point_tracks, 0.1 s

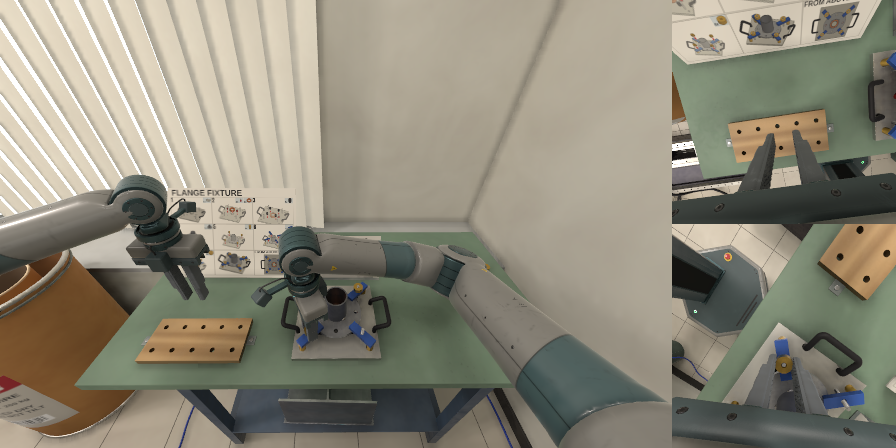R -65 258 551, 0 81 58, -47 -51 72, 25. L -340 167 541, 0 81 58, 100 0 0, 29. Base. Head 0 35. Camera 748, 0 -81 -58
0: (304.6, 297.9, 0.481)
1: (312.2, 336.1, 0.535)
2: (305.2, 320.4, 0.567)
10: (173.4, 256.1, 0.471)
11: (204.2, 292.2, 0.541)
12: (184.0, 292.2, 0.541)
base: (0.000, 0.000, 0.000)
head: (0.000, 0.619)

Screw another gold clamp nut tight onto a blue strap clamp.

0: (304.7, 298.5, 0.482)
1: (317.1, 335.6, 0.538)
2: (300.8, 321.7, 0.567)
10: (173.5, 256.1, 0.471)
11: (204.2, 292.2, 0.541)
12: (184.0, 292.1, 0.541)
